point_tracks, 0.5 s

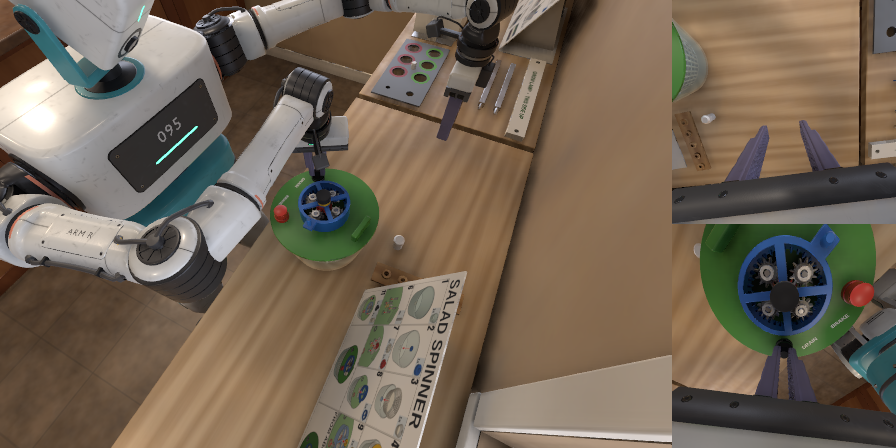R -43 -125 753, 0 28 96, -100 6 -2, 12. L 255 -226 762, 1 51 86, 43 -78 46, 52. Base. Camera 745, -1 -51 -86
0: (312.8, 140.2, 0.638)
1: (323.2, 167.5, 0.754)
2: (308.9, 168.3, 0.753)
10: (463.1, 78.1, 0.659)
11: (450.4, 114.5, 0.779)
12: (441.6, 134.7, 0.746)
base: (0.000, 0.000, 0.000)

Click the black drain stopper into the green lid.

0: (313.2, 143.1, 0.647)
1: (320.7, 170.0, 0.762)
2: (311.9, 170.4, 0.762)
10: (463.0, 78.1, 0.659)
11: (450.4, 114.5, 0.779)
12: (441.5, 134.6, 0.746)
